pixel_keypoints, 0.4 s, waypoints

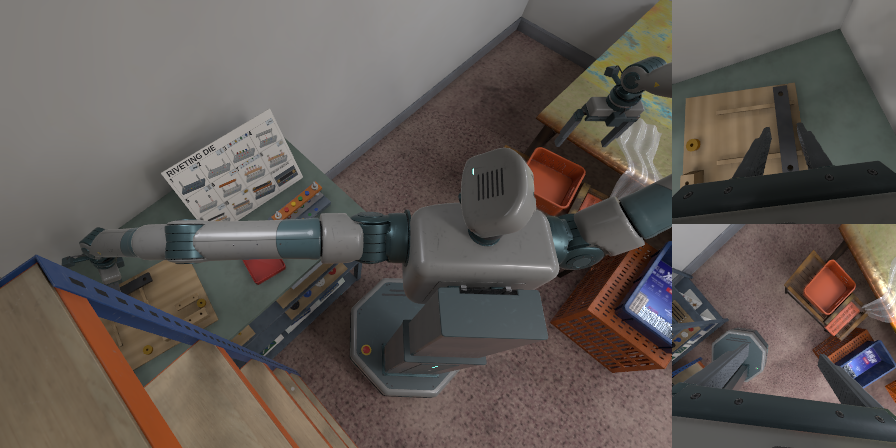R 752 -252 1127, 3 42 91, 100 2 -4, 128. L -731 202 1211, -30 58 76, -54 -76 37, 48. Base. Camera 1253, -3 -42 -91

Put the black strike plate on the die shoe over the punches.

R768336500719376500768376500 L282572544285584541291608542 B500500500
